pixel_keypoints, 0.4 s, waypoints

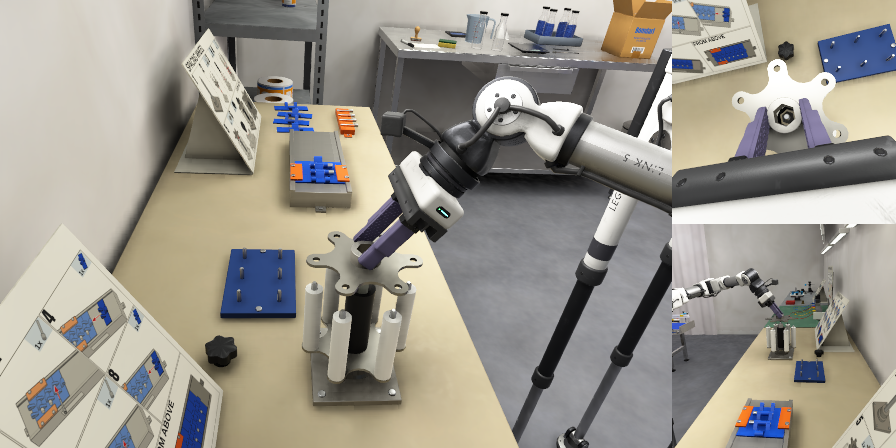R 39 29 604, -66 67 35, -9 -53 84, 36. Camera 546, 7 -85 -52

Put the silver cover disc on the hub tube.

R600439503532545528529532478
